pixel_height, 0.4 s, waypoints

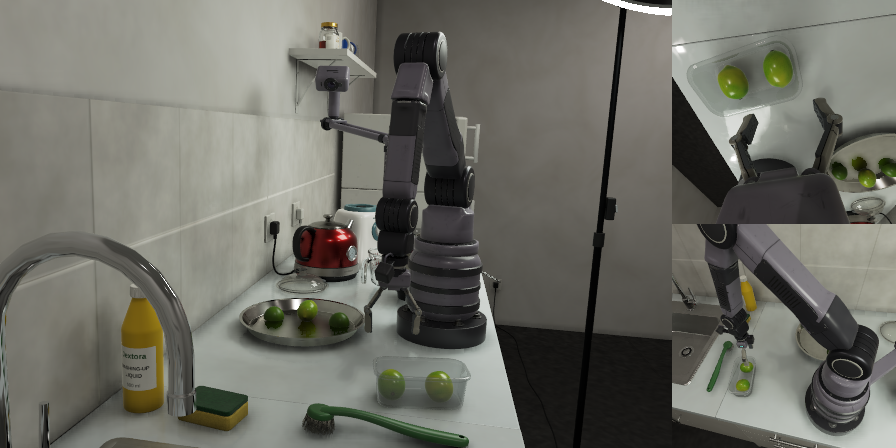R 109 338 974, 0 100 0, -100 0 4, 69. Camera 457, 1 16 99, 100 -3 0

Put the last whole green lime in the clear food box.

R323304120500510500500
